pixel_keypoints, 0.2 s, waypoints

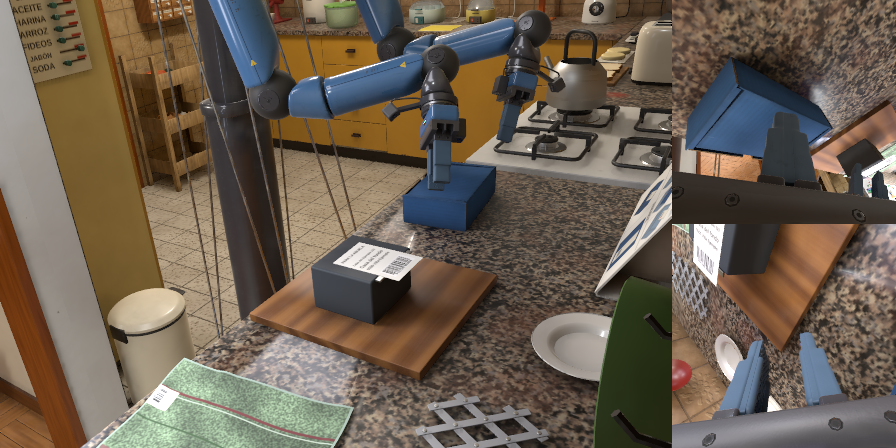R 180 -77 1060, -4 97 -26, -8 25 96, 30. L 351 -184 1257, -24 97 5, 4 7 -100, 0. Base. Camera 542, -8 -90 -43

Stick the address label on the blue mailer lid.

R609370479601443457599467454 L669277500658362502658364501 B500500500
